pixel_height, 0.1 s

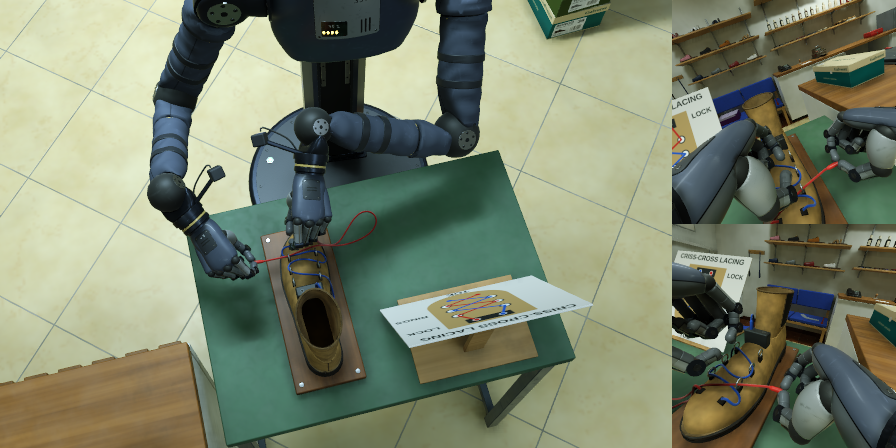R -166 1502 571, 60 80 -6, 29 -28 -92, 0, tips 17 37 106, 19 53 109, 7 45 65, -10 43 58, -22 41 52. L -95 1452 602, -28 87 -41, -21 36 91, 5, tips 18 -32 107, 18 -62 108, 7 -44 74, -10 -40 66, -21 -39 59. Base. Camera 1589, -1 92 40, 100 1 0

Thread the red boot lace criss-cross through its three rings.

R243263109495501516500t501504498i501495497m500500500r500500499l501500500 L286241139501501503500t500500500i500500500m500500500r500500500l500500500 B500500500
